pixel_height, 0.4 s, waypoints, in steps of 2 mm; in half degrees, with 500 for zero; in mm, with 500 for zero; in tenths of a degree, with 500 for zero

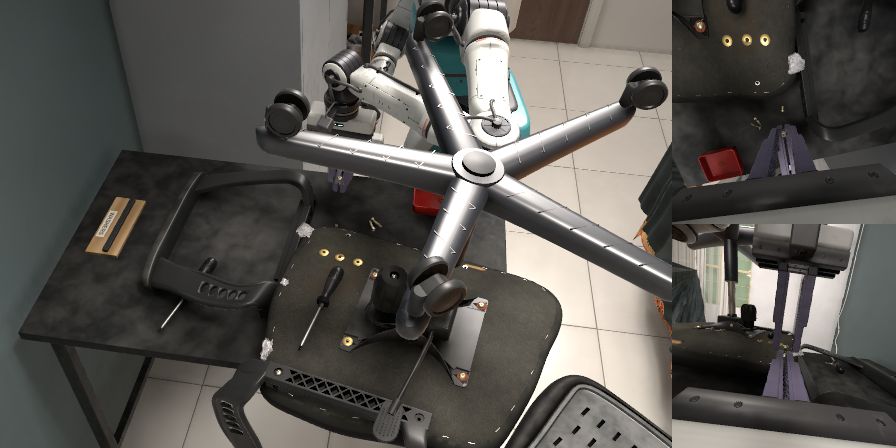R 26 997 1092, -23 0 -97, -97 0 23, 4. L 25 968 1087, 0 100 1, -97 -1 23, 21. Base. Camera 1845, 1 72 70, 100 -2 0

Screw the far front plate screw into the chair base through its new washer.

R339184424500500500514 L339175439500500500485 B500500500
